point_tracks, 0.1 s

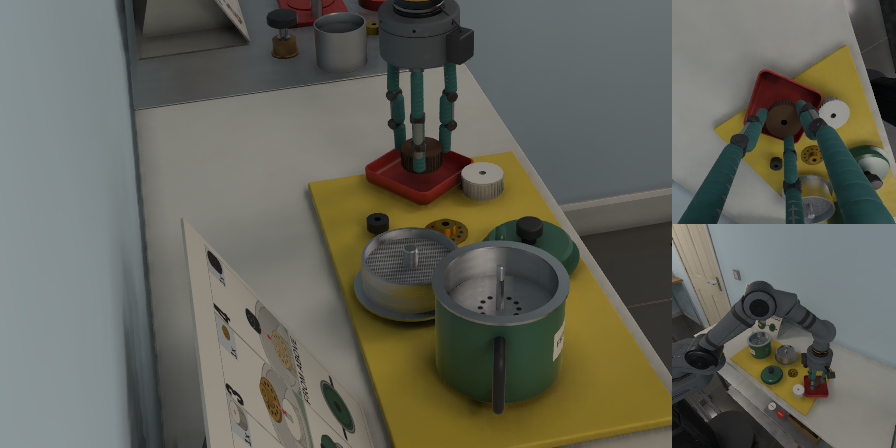R 113 -101 1478, 6 82 56, 93 -25 27, 52. Base. Camera 815, -6 -83 -56
0: (418.9, 64.5, 1.410)
1: (395.6, 153.1, 1.468)
2: (445.0, 140.4, 1.487)
base: (0.000, 0.000, 0.000)

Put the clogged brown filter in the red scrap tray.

0: (418.5, 77.1, 1.419)
1: (398.7, 163.7, 1.478)
2: (441.1, 152.7, 1.495)
